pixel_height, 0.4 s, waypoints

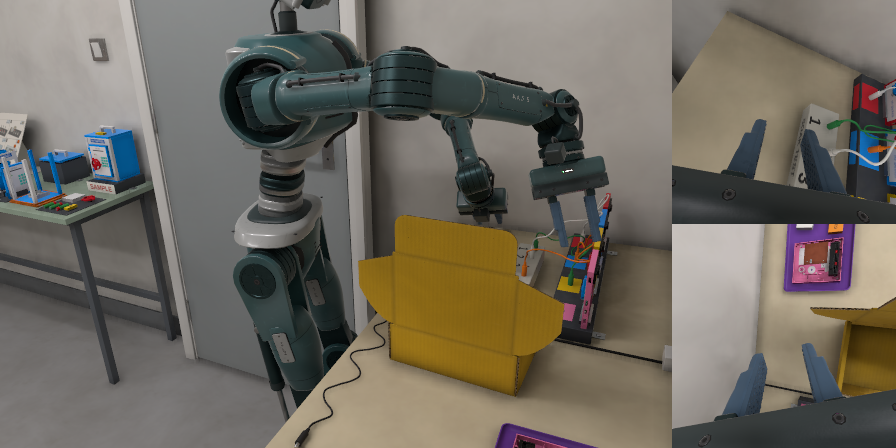R 372 381 821, 13 89 -44, -96 23 18, 38. L 353 533 1284, 36 71 60, 91 -14 -38, 37. Base. Camera 676, -2 38 93, 100 6 0

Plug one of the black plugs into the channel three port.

R590240309491487515500 L485221141506515508500 B500500500
